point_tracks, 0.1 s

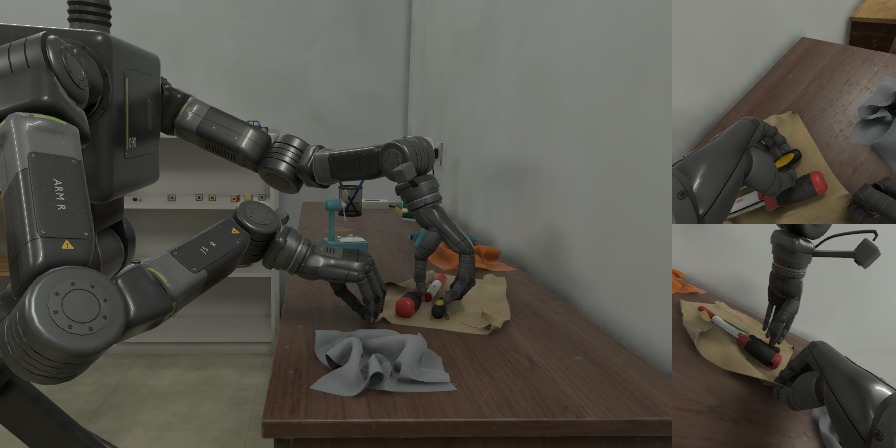R 53 132 846, 42 85 31, 90 -38 -20, 0, tips 15 37 125, 20 52 126, 4 49 126, -13 47 122, -27 49 109. L 160 108 870, -25 96 9, -93 -27 26, 28, tips 14 -26 124, 21 -68 125, 4 -68 125, -12 -69 122, -28 -71 110. Base. Camera 1108, 1 -98 -18
0: (336.5, 243.1, 0.809)
1: (363.2, 309.9, 0.848)
2: (374.9, 305.5, 0.844)
3: (0.015, 0.037, 0.125)
4: (0.020, 0.052, 0.126)
5: (0.004, 0.049, 0.126)
6: (-0.013, 0.047, 0.122)
7: (-0.027, 0.049, 0.109)
10: (455.5, 218.5, 0.858)
11: (420.6, 286.2, 0.876)
12: (449.6, 295.2, 0.864)
13: (0.014, -0.026, 0.124)
14: (0.021, -0.068, 0.125)
15: (0.004, -0.068, 0.125)
16: (-0.012, -0.069, 0.122)
17: (-0.028, -0.071, 0.110)
base: (0.000, 0.000, 0.000)

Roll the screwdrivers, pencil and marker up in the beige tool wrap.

0: (336.4, 243.2, 0.809)
1: (362.9, 310.1, 0.849)
2: (375.0, 305.5, 0.845)
3: (0.017, 0.060, 0.115)
4: (0.019, 0.037, 0.120)
5: (0.005, 0.042, 0.122)
7: (-0.028, 0.049, 0.109)
10: (451.0, 217.4, 0.859)
11: (423.6, 288.0, 0.878)
12: (453.3, 293.8, 0.867)
13: (0.015, -0.026, 0.124)
15: (0.004, -0.068, 0.126)
16: (-0.012, -0.069, 0.121)
17: (-0.028, -0.070, 0.110)
